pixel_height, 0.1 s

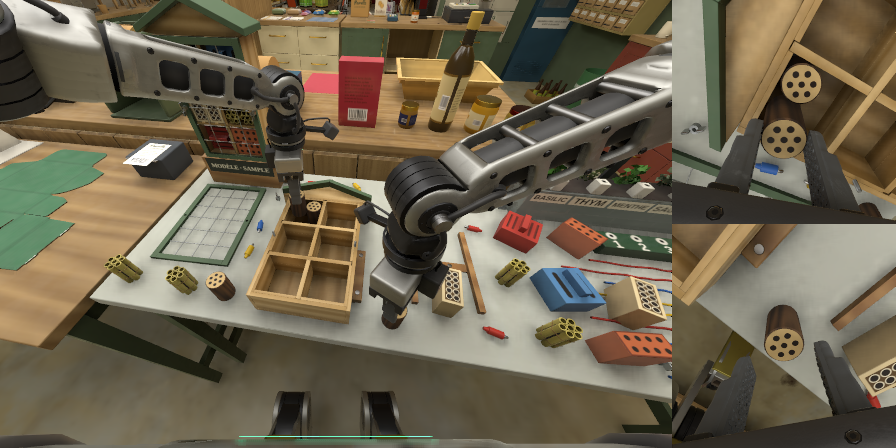R 103 352 146, 9 99 -8, 65 0 76, 49. L -91 336 391, -1 100 -1, 12 -1 -99, 35. Base. Head 0 49. Camera 443, 0 75 66, 100 0 0

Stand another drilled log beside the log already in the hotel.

R397304071500500500500 L297197088500500500492 B500500500 E500500
